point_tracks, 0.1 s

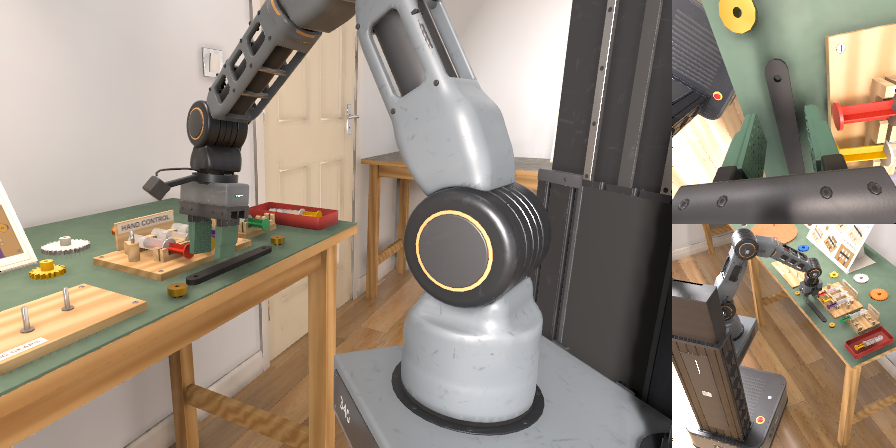R -194 37 732, -7 99 12, -88 -12 45, 40. Base. Camera 259, 1 -97 -24
0: (214.6, 170.1, 0.717)
1: (226.5, 249.3, 0.719)
2: (197.5, 243.9, 0.746)
base: (0.000, 0.000, 0.000)

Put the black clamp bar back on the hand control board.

0: (210.4, 179.3, 0.712)
1: (226.9, 257.8, 0.723)
2: (198.4, 252.0, 0.751)
